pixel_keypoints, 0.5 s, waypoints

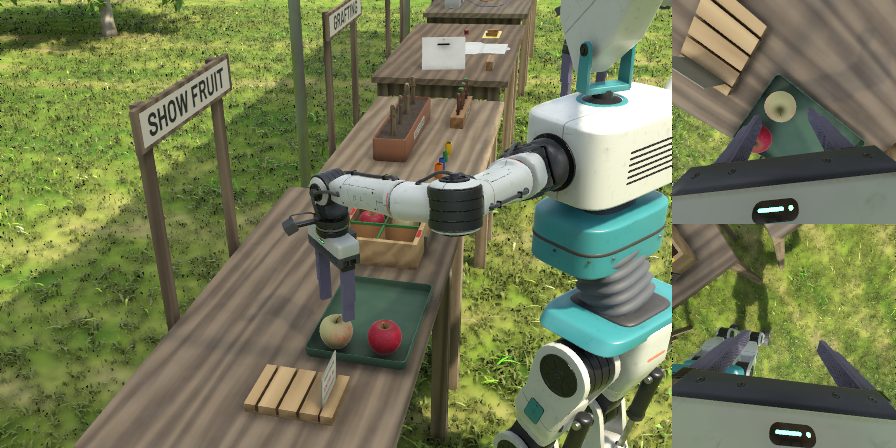R 650 -356 1979, 4 89 45, 82 -29 50, 128. L 2 162 1523, 5 89 45, -48 -37 80, 86. Base. Camera 926, -4 -89 -45

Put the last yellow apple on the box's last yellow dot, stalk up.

R749230500 L495544495486604495511640495
